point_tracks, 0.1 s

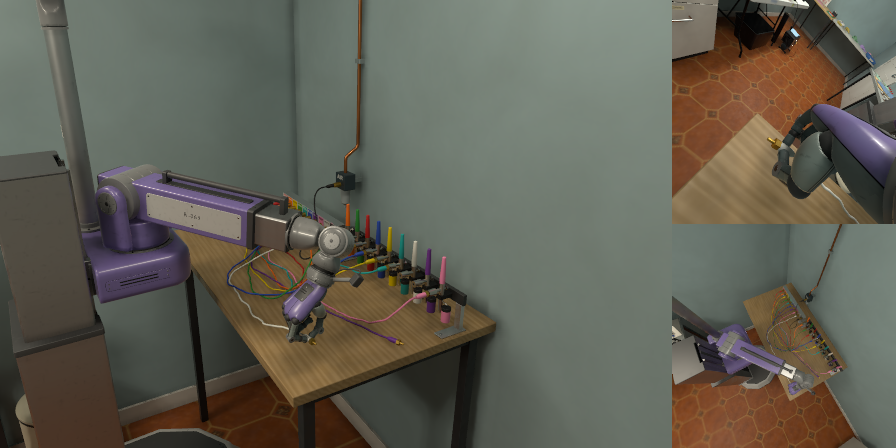R -62 260 1173, 9 90 42, -81 31 -50, 0, tips 18 38 104, 19 57 103, 7 32 71, -8 28 65, -17 31 57. Base. Camera 742, 0 -93 -36
0: (300.4, 294.6, 1.124)
1: (310.7, 338.9, 1.178)
2: (303.1, 342.7, 1.168)
3: (0.018, 0.038, 0.104)
4: (0.019, 0.057, 0.103)
5: (0.007, 0.032, 0.071)
6: (-0.008, 0.028, 0.065)
7: (-0.017, 0.031, 0.057)
base: (0.000, 0.000, 0.000)

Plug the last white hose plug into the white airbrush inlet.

0: (312.9, 268.8, 1.135)
1: (321.1, 313.2, 1.193)
2: (315.1, 317.5, 1.180)
3: (0.022, 0.061, 0.085)
4: (0.024, 0.036, 0.085)
6: (-0.008, 0.028, 0.063)
